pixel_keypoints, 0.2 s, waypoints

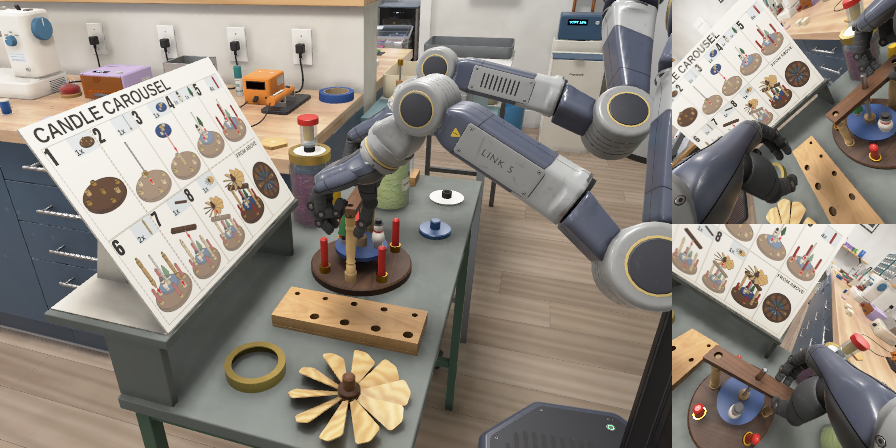R 56 -85 1022, -3 93 36, -95 -13 28, 21, tips 15 27 124, 24 63 125, 6 63 125, -11 43 56, -22 42 51. L 14 3 815, -1 87 50, 90 22 -38, 29, tips 15 -25 124, 24 -69 125, 6 -69 125, -10 -40 66, -21 -39 59. Base. Camera 1380, -2 -88 -47

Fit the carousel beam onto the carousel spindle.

R532338502535435504522433500t502519494i499492497m500490495r501500500l501499501 L509390500522507501496498499t500500500i500500500m500500500r500500499l500500499 B500500500
